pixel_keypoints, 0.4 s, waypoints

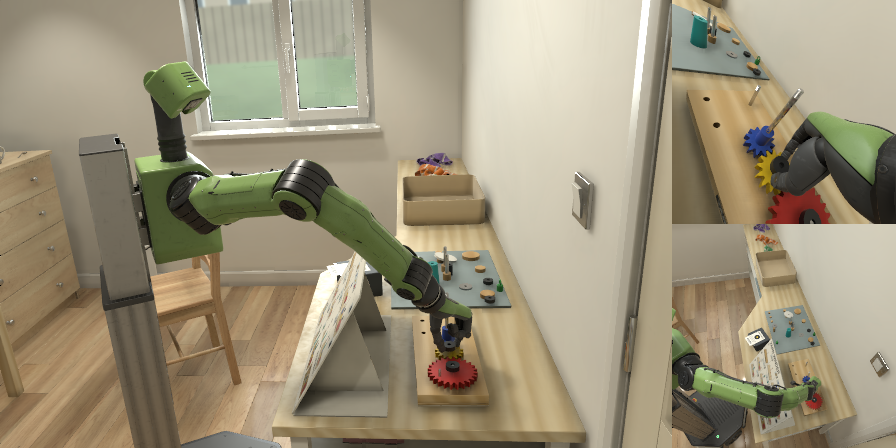R 248 263 1253, 7 94 34, 88 -22 43, 12, tips 16 29 125, 15 67 125, 6 45 70, -10 42 62. Base. Camera 737, -6 -94 -32

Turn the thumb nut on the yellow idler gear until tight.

R611603500605680499618673502t490497499i509502500m500500499r500500499 B500500500
